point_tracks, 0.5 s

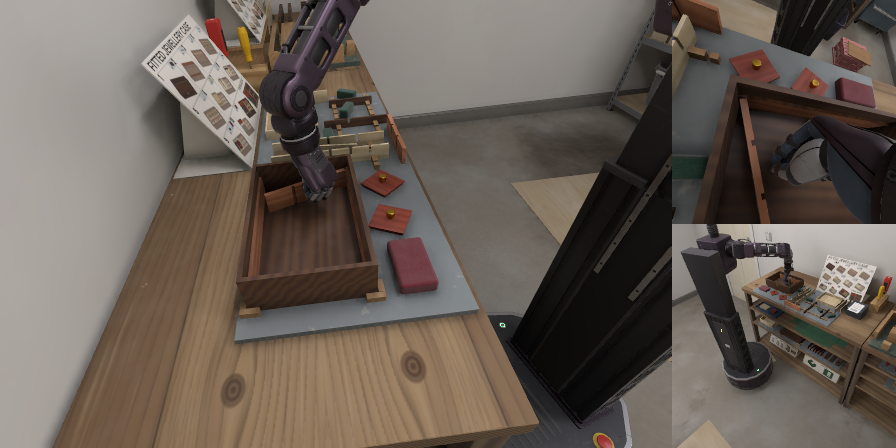R -50 -63 667, -35 47 81, 82 57 2, 0, tips 13 33 105, 20 42 105, 6 43 106, -8 34 56, -18 33 50. Base. Camera 1319, -7 -73 -68
0: (330.1, 151.2, 0.570)
1: (305.1, 187.6, 0.667)
2: (313.6, 193.5, 0.667)
3: (0.013, 0.033, 0.105)
4: (0.020, 0.042, 0.105)
5: (0.006, 0.043, 0.106)
6: (-0.008, 0.034, 0.056)
7: (-0.018, 0.033, 0.050)
base: (0.000, 0.000, 0.000)

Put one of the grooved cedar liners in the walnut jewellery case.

0: (331.1, 159.2, 0.597)
1: (306.6, 193.1, 0.694)
2: (314.8, 198.7, 0.695)
3: (0.013, 0.039, 0.103)
4: (0.019, 0.039, 0.104)
5: (0.005, 0.039, 0.104)
6: (-0.008, 0.034, 0.053)
7: (-0.018, 0.033, 0.048)
